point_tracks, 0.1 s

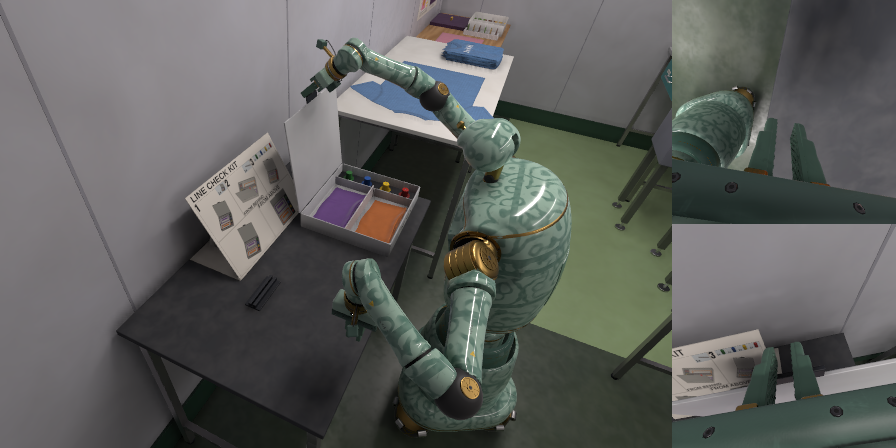R -93 -427 1305, -69 29 66, 42 -59 69, 16. L 45 271 999, -5 75 66, -91 -31 28, 16. Base. Camera 1765, 6 -75 -66
0: (331.5, 70.8, 1.225)
1: (303.4, 92.9, 1.292)
2: (308.7, 88.8, 1.317)
10: (357.4, 302.5, 0.920)
11: (346.6, 329.8, 1.005)
12: (360.1, 335.4, 0.994)
base: (0.000, 0.000, 0.000)

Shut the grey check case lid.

0: (338.4, 67.7, 1.210)
1: (314.2, 95.7, 1.282)
2: (319.3, 91.5, 1.307)
10: (357.3, 302.3, 0.921)
11: (346.5, 329.6, 1.005)
12: (360.0, 335.2, 0.995)
